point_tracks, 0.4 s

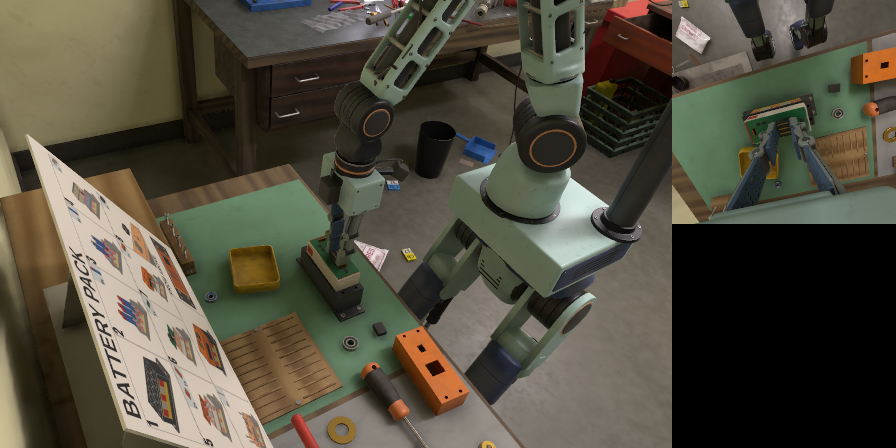R 6 44 976, -12 74 67, 51 62 -59, 21. Base. Camera 795, 11 -74 -67
0: (347.6, 195.6, 0.896)
1: (332.3, 240.1, 0.989)
2: (344.1, 255.1, 0.964)
base: (0.000, 0.000, 0.000)

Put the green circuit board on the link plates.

0: (347.3, 196.0, 0.897)
1: (330.8, 238.7, 0.992)
2: (345.6, 257.4, 0.962)
